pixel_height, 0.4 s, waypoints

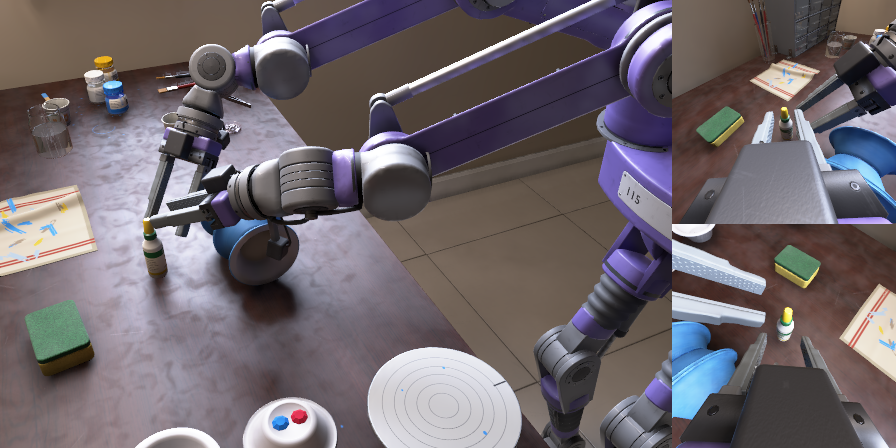R -248 558 735, -30 75 -59, -89 0 45, 50. L -228 506 690, -84 44 32, 36 0 93, 30. Camera 630, 1 60 80, 100 -1 0

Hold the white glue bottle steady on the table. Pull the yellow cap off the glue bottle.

R156255033500500500490 L151220099500500500494
